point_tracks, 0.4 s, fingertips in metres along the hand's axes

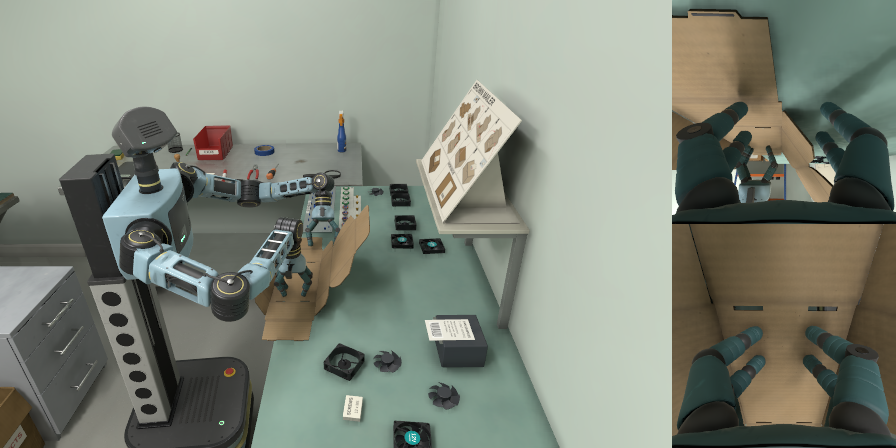R -131 207 1435, 3 87 49, -100 1 4, 44, tips 19 -30 131, 19 30 131, -19 30 131, -19 -30 131. L -46 67 1645, 0 100 -10, 100 -1 -5, 75, tips 19 46 131, 19 -45 131, -19 -46 131, -19 46 131. Base. Camera 1698, -3 -87 -49
0: (290.8, 256.6, 1.376)
1: (303.6, 288.1, 1.434)
2: (283.6, 288.2, 1.436)
3 thumb: (0.019, -0.030, 0.131)
4 index: (0.019, 0.030, 0.131)
5 middle: (-0.019, 0.030, 0.131)
6 ring: (-0.019, -0.030, 0.131)
10: (322.3, 208.8, 1.657)
11: (335.3, 241.5, 1.643)
12: (309.2, 241.6, 1.647)
13 thumb: (0.019, 0.046, 0.131)
14 index: (0.019, -0.045, 0.131)
15 middle: (-0.019, -0.046, 0.131)
16 ring: (-0.019, 0.046, 0.131)
base: (0.000, 0.000, 0.000)

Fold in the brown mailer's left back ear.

0: (291.0, 260.2, 1.382)
1: (304.3, 291.5, 1.440)
2: (283.4, 291.6, 1.442)
3 thumb: (0.019, -0.031, 0.131)
4 index: (0.019, 0.032, 0.132)
5 middle: (-0.019, 0.032, 0.132)
10: (304.3, 211.6, 1.632)
11: (317.5, 244.9, 1.628)
12: (291.1, 244.9, 1.632)
14 index: (0.019, -0.046, 0.131)
15 middle: (-0.019, -0.047, 0.131)
